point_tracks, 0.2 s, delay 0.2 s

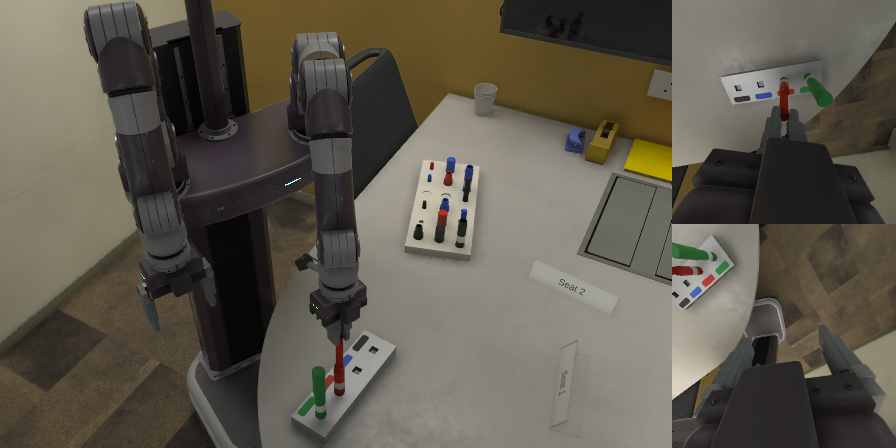R -270 150 1156, 1 75 66, -84 36 -40, 94. L 5 208 1241, 1 76 65, -82 38 -44, 12. Base. Camera 1184, -1 -76 -65
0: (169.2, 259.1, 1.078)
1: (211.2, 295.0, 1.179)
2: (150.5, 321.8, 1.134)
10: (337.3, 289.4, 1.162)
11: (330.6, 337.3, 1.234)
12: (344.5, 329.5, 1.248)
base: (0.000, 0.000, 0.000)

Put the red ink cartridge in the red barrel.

10: (337.2, 293.5, 1.170)
11: (333.2, 339.3, 1.244)
12: (341.7, 334.5, 1.253)
